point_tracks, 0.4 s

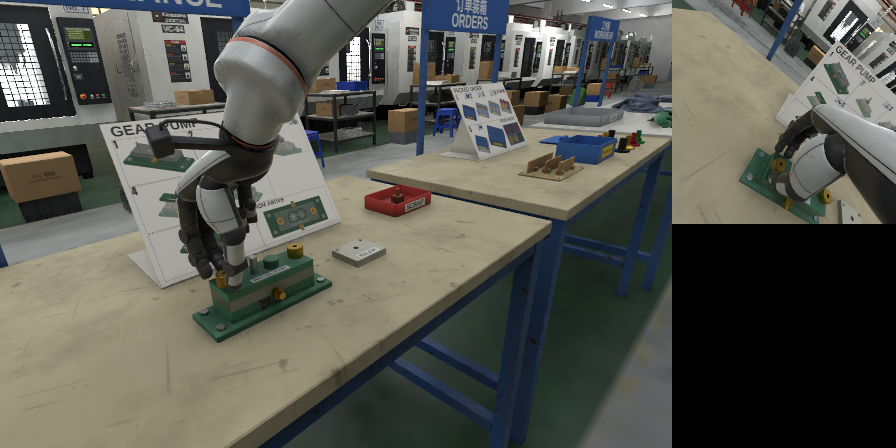R -163 63 553, 4 93 36, -69 -23 68, 35, tips 22 35 176, 34 92 178, 9 91 178, -14 57 94, -30 55 84. Camera 336, -4 -93 -36
0: (206.6, 185.8, 0.510)
1: (230.2, 273.9, 0.534)
2: (211.0, 261.7, 0.572)
3: (0.022, 0.035, 0.176)
4: (0.034, 0.092, 0.178)
5: (0.009, 0.091, 0.178)
6: (-0.014, 0.057, 0.094)
7: (-0.030, 0.055, 0.084)

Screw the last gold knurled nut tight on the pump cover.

0: (209.4, 186.9, 0.506)
1: (233.6, 272.9, 0.537)
2: (212.4, 265.6, 0.561)
3: (0.022, 0.046, 0.175)
4: (0.033, 0.088, 0.177)
5: (0.009, 0.087, 0.177)
6: (-0.014, 0.057, 0.093)
7: (-0.030, 0.055, 0.085)
